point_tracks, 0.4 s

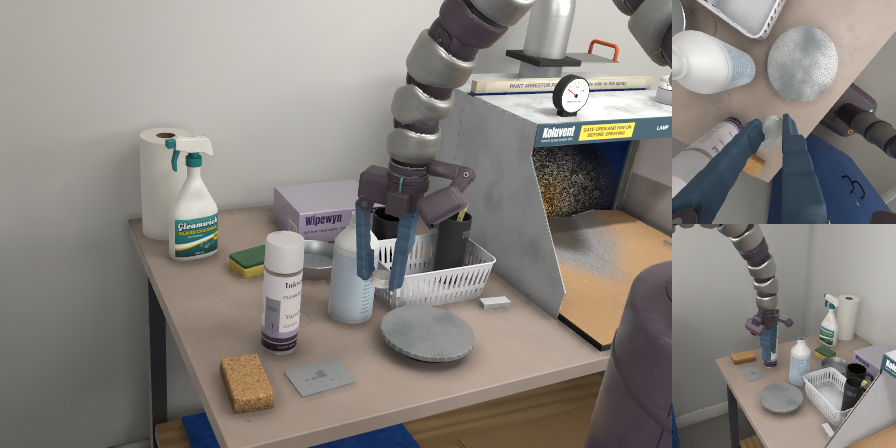R 93 93 1144, -10 90 42, 92 25 -31, 34. Camera 710, 9 -91 -41
0: (400.9, 213.2, 1.093)
1: (375.5, 274.4, 1.152)
2: (406.3, 283.3, 1.135)

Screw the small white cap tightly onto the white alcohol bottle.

0: (392.4, 156.3, 1.121)
1: (370.8, 221.4, 1.172)
2: (396.8, 224.4, 1.170)
